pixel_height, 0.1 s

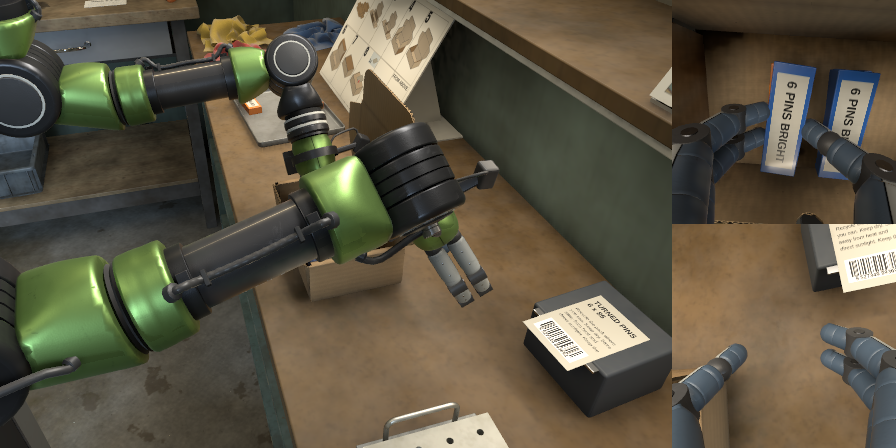R 139 431 497, 46 86 21, 28 8 -96, 60, tips 0 -39 145, 12 37 146, -12 38 146. L -19 515 706, 13 99 7, 26 4 -96, 24, tips 0 22 144, 12 -19 146, -12 -20 146. Base. Camera 554, 0 60 80, 100 0 0

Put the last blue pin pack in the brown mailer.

R455265123500500500501t500500500i500500500m500501500 L324218038500500500499t500502500 B500500500
